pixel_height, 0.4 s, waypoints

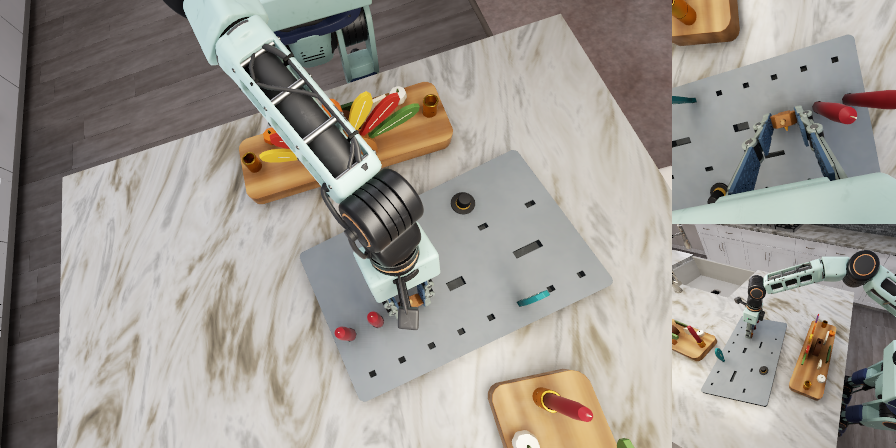R 13 634 68, 11 97 -23, -91 0 -41, 38. Camera 700, -17 94 31, 98 17 0

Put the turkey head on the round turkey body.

R409298088500500500494
